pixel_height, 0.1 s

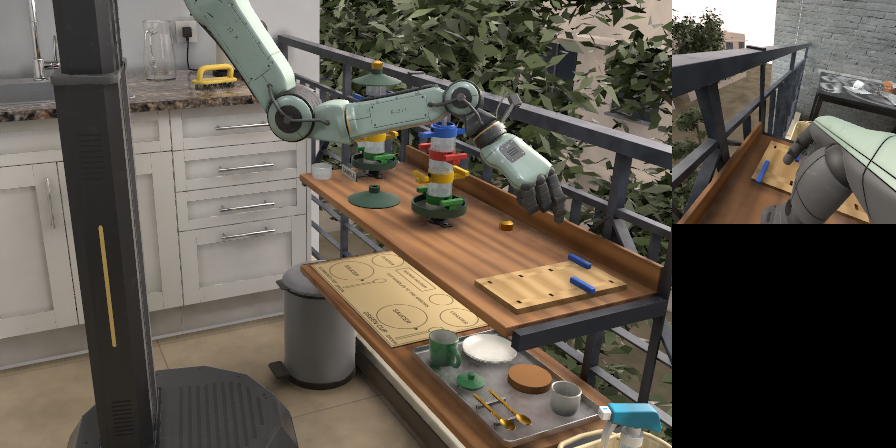R 408 454 1281, 41 89 19, 40 1 -92, 43, tips 20 13 149, 19 99 150, 8 52 90, -14 48 80. Base. Camera 570, 0 36 93, 100 -1 0

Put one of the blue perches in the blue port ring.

R558222094498500501501t500501500i501500500m500500500r500500500 B500500500
